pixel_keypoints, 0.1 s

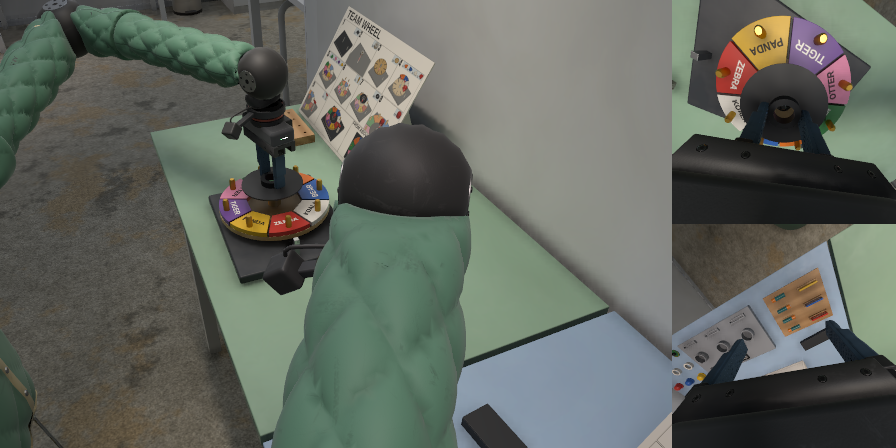R 46 145 504, 1 80 60, -15 -59 79, 110. L -124 -94 1122, 1 80 60, -59 -48 65, 43. Base. Camera 706, -1 -80 -60

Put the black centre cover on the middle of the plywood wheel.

R560595500 L432344499430419496443436502 B500500500
